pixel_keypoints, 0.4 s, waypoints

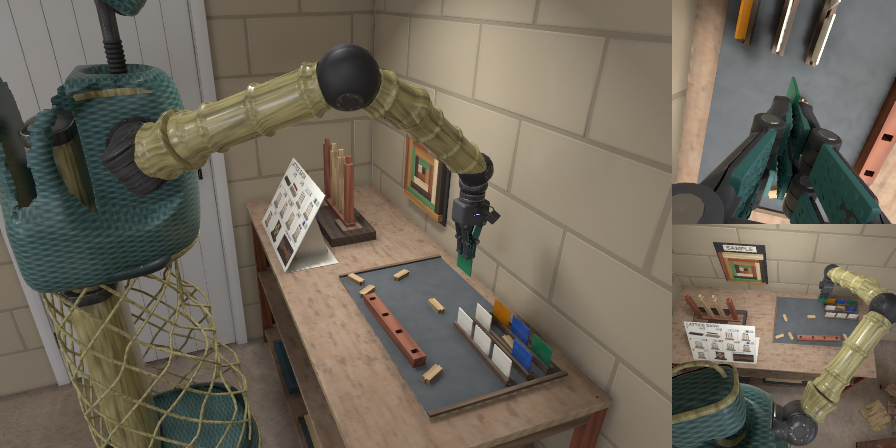R 352 69 1287, 2 89 45, -94 17 -28, 2. Base. Camera 1670, -2 -90 -44

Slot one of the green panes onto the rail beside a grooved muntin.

R601424570599482566594483568 B500500500
